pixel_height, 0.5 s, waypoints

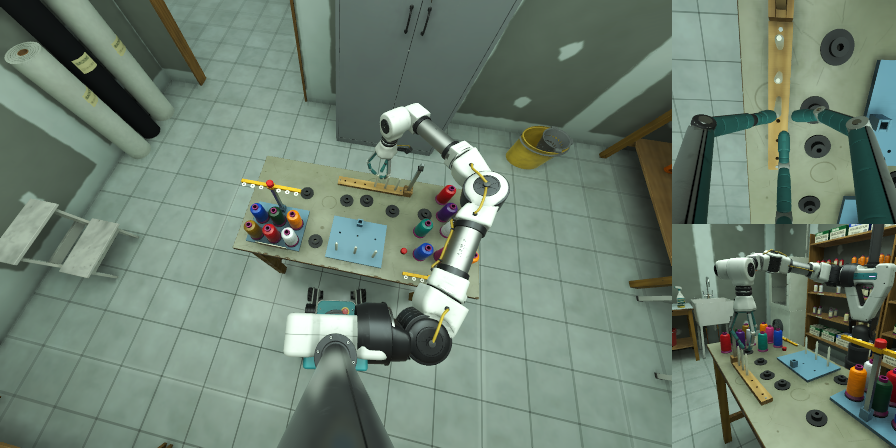R 189 891 584, 0 100 -1, -64 -1 -77, 22, tips 0 -18 199, 15 9 199, -15 9 199. Base. Camera 1036, 0 93 36, 100 0 0

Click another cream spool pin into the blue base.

R375180060501499500499t500500500i500500500m501500500 B500500500
